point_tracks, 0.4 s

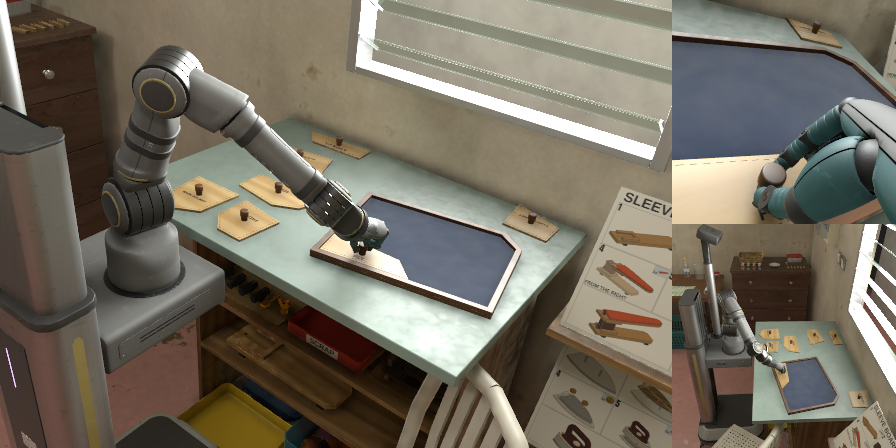R 53 46 1264, -18 54 82, 96 -10 27, 5, tips 13 27 105, 13 53 106, 6 37 53. Base. Camera 1588, 8 -85 -52
0: (376.4, 212.3, 1.166)
1: (356.1, 247.2, 1.261)
2: (368.4, 245.8, 1.268)
3: (0.013, 0.027, 0.105)
4: (0.013, 0.053, 0.106)
5: (0.006, 0.037, 0.053)
base: (0.000, 0.000, 0.000)

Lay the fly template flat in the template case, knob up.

0: (375.2, 213.3, 1.166)
1: (356.2, 248.1, 1.262)
2: (366.0, 246.9, 1.267)
3: (0.013, 0.035, 0.102)
4: (0.014, 0.045, 0.103)
5: (0.006, 0.037, 0.054)
